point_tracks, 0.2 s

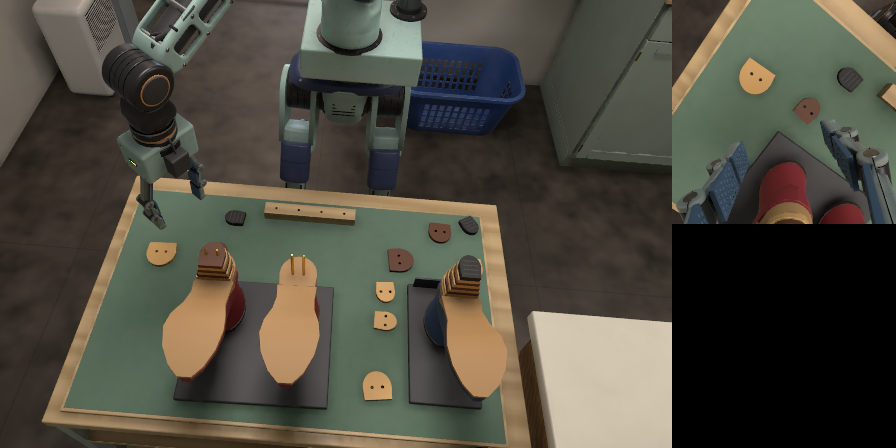R -277 -36 890, -8 54 84, 65 -61 46, 76. Base. Camera 932, 5 -58 -82
0: (162.8, 157.7, 0.790)
1: (154.4, 218.8, 0.868)
2: (197.8, 186.7, 0.912)
base: (0.000, 0.000, 0.000)

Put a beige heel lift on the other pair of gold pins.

0: (147.0, 168.7, 0.829)
1: (136.7, 220.2, 0.914)
2: (188.6, 202.2, 0.942)
